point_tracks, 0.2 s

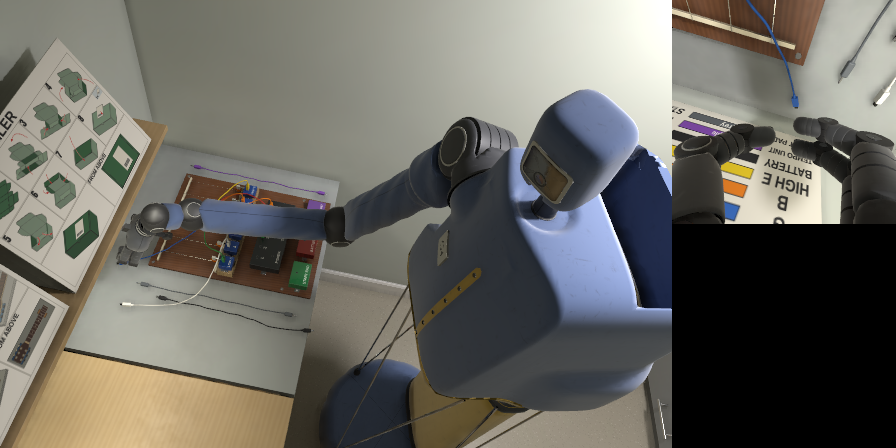R -626 62 1606, -57 30 76, -4 92 -39, 19, tips 0 -22 159, 15 20 160, -15 20 160. Base. Camera 1557, 12 -54 -83
0: (138.6, 232.2, 1.515)
1: (128.1, 237.7, 1.614)
2: (125.5, 249.8, 1.599)
3: (0.000, -0.022, 0.159)
4: (0.015, 0.020, 0.160)
5: (-0.015, 0.020, 0.160)
base: (0.000, 0.000, 0.000)

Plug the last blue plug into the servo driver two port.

0: (125.4, 234.7, 1.532)
1: (121.5, 244.1, 1.637)
2: (121.3, 255.9, 1.622)
3: (0.000, -0.021, 0.159)
4: (0.015, 0.020, 0.161)
5: (-0.015, 0.020, 0.161)
